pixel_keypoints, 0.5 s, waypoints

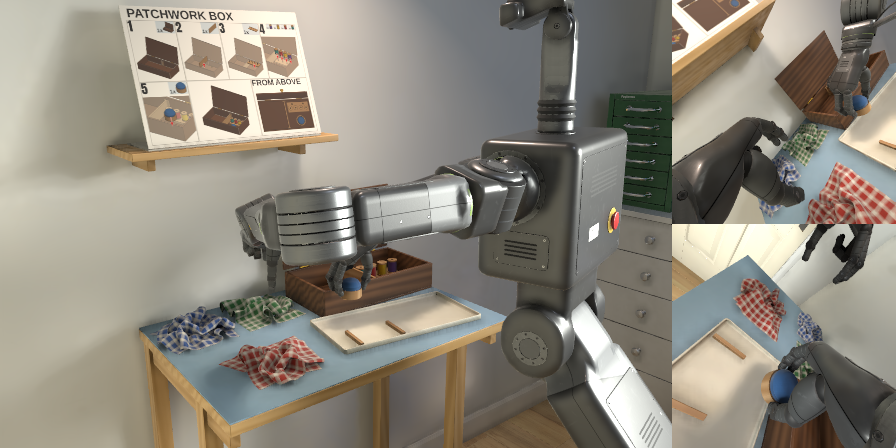R 35 150 1418, -6 91 40, -90 12 -43, 47, tips 15 15 124, 24 77 125, 7 77 125, -10 43 56, -22 42 51. L -134 91 1230, -3 82 57, 13 56 -82, 73, tips 15 -2 125, 24 -90 126, 6 -91 125, -10 -40 66, -21 -39 60. Base. Camera 604, -2 -97 -26

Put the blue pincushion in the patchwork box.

R555483610558543604542547608t502513499i499494499m500494498r500500500l501499500 L432493500435587498433542502t500500500i500500500m500500500r500500500l500500500
